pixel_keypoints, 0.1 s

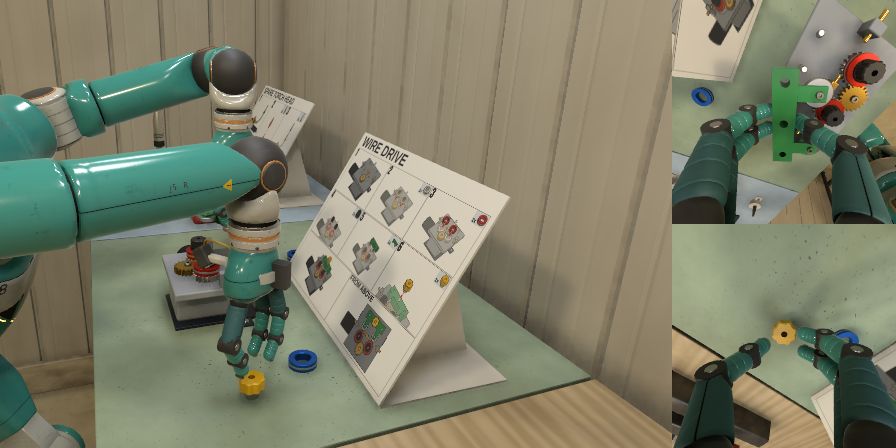R -103 162 687, -6 95 32, 39 -27 88, 29, tips 0 -23 145, 12 23 146, -12 23 147. L -172 -15 945, -5 94 34, -66 22 -71, 19, tips 0 18 145, 12 -18 146, -12 -18 147. Base. Camera 444, 4 -94 -33

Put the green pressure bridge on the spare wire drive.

R417560500404711498427679503t500501500i500500500m500500500 L405388460398498470412495453t500485494i500512496m500511496 B500500500
